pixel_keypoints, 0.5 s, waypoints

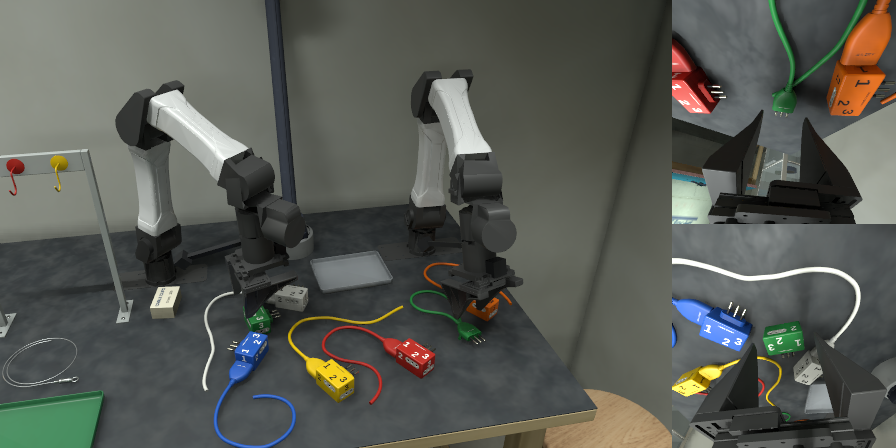R -176 144 1042, 5 85 53, -43 -46 78, 75. L 244 157 1027, 13 97 22, 87 -22 44, 52. Camera 704, -1 -87 -49

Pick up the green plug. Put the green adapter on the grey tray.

R408563524425661521410618521 L626559513646642511616659511
